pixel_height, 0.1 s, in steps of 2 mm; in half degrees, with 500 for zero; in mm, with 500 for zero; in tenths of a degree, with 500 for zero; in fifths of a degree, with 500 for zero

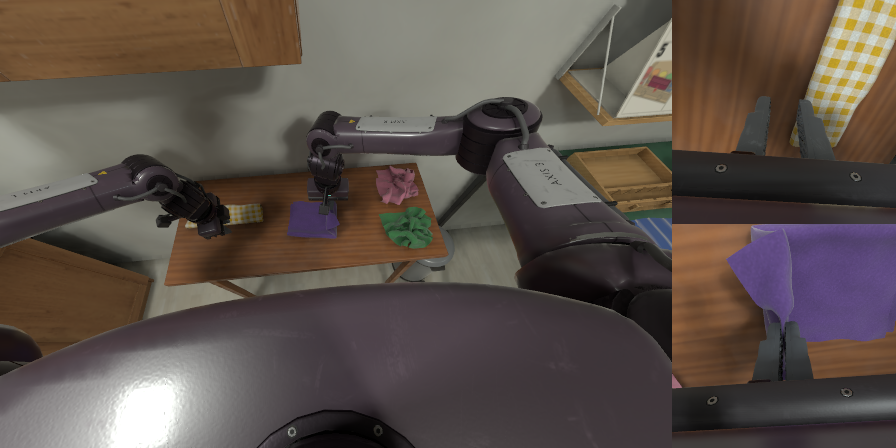R -21 608 372, 0 100 7, -100 0 -1, 3. L -335 613 302, -2 98 17, -28 -17 95, 23. Base. Head -6 63. Camera 1455, 0 89 45, 100 0 0

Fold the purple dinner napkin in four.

R321204424508501500501 L225225421 B500500500
